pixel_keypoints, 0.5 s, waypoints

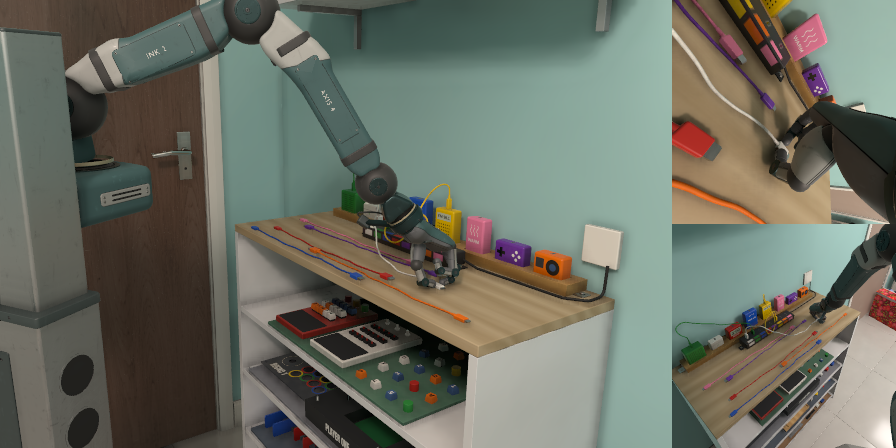R 195 123 1084, 12 99 -4, 91 -9 40, 2, tips 18 34 106, 18 57 107, 7 44 67. Base. Camera 376, 1 -97 -24

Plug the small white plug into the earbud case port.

R594490497598586498606585496t500503499i501495498m500501497 B500500500
